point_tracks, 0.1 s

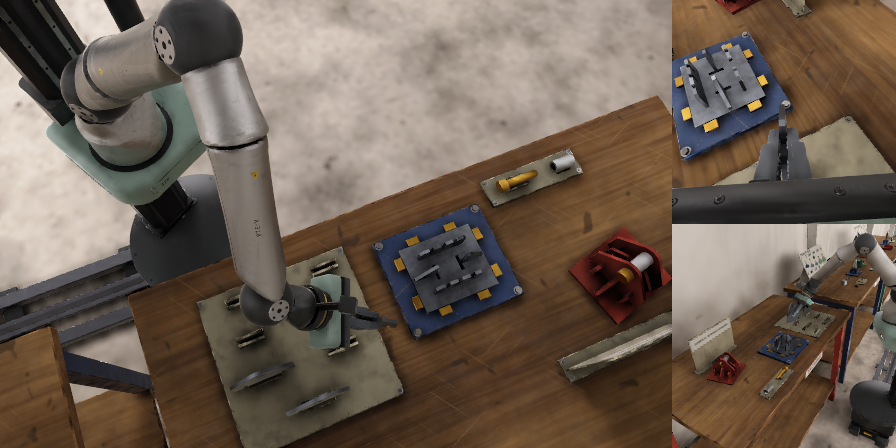R 58 164 945, 71 25 66, -1 94 -34, 6. Camera 1045, 0 -34 -94
0: (318.0, 309.2, 0.865)
1: (369.4, 312.1, 0.949)
2: (369.5, 327.3, 0.941)

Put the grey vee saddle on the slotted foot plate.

0: (333.3, 289.6, 0.870)
1: (383.5, 303.5, 0.949)
2: (381.8, 315.0, 0.942)
